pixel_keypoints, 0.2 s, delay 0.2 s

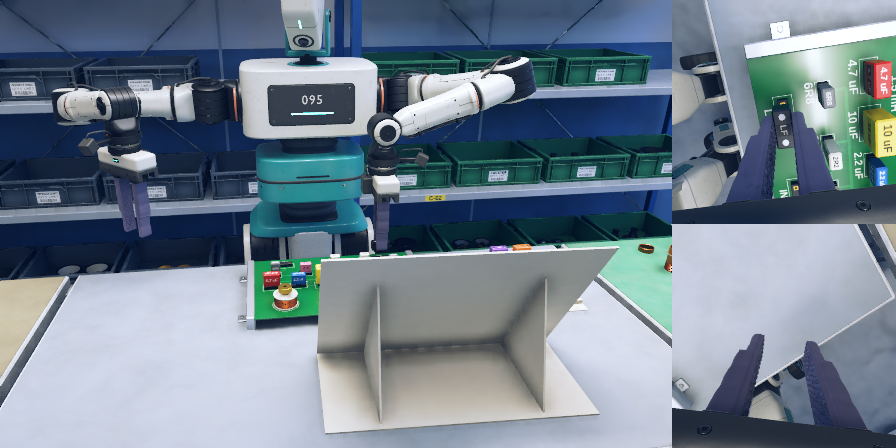R -417 7 1160, 0 92 39, -81 -23 54, 40. L 101 40 1254, 0 92 40, 13 39 -91, 17. Base. Camera 1423, 0 -92 -40

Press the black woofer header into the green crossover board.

R294422500 L545460503544536509542530497 B500500500
